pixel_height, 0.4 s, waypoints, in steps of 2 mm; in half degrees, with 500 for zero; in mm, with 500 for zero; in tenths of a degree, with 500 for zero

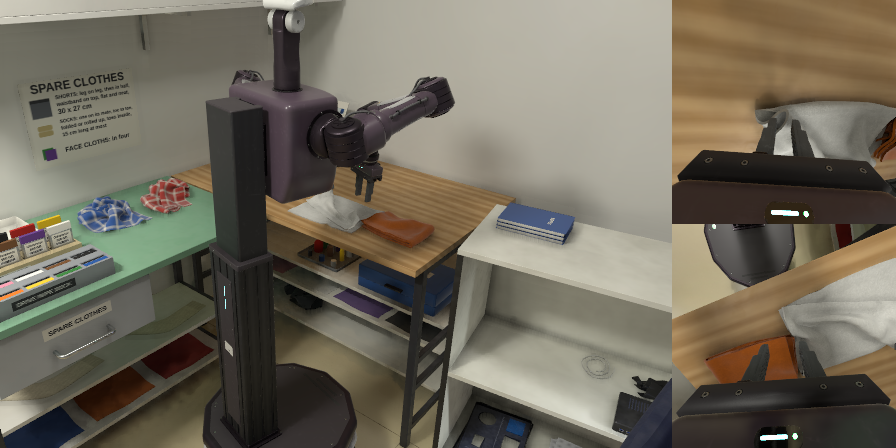R 105 724 1732, -8 99 7, -57 -10 81, 42. L -14 806 2012, 16 98 -13, 75 -21 -63, 20. Base. Camera 1661, 1 43 90, 100 -2 0

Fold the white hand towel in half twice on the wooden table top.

R362194469 L324177444500485500515 B500500500
